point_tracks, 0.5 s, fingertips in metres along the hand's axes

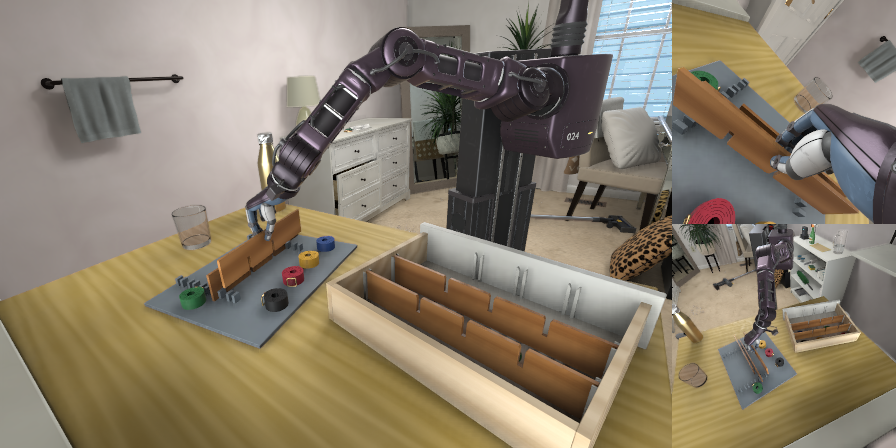R -153 24 720, 2 91 41, -89 -17 43, 2, tips 12 32 104, 19 46 105, 5 46 105, -8 36 47, -18 35 43. Base. Camera 391, -7 -92 -39
0: (256.7, 180.2, 0.670)
1: (267.2, 235.3, 0.715)
2: (259.1, 233.4, 0.724)
3 thumb: (0.012, 0.032, 0.104)
4 index: (0.019, 0.046, 0.105)
5 middle: (0.005, 0.046, 0.105)
6 ring: (-0.008, 0.036, 0.047)
7 little: (-0.018, 0.035, 0.043)
base: (0.000, 0.000, 0.000)

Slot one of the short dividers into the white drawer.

0: (279.0, 143.5, 0.607)
1: (287.9, 206.4, 0.652)
2: (279.8, 204.6, 0.662)
3 thumb: (0.014, 0.043, 0.100)
4 index: (0.018, 0.040, 0.103)
5 middle: (0.005, 0.043, 0.103)
7 little: (-0.018, 0.034, 0.044)
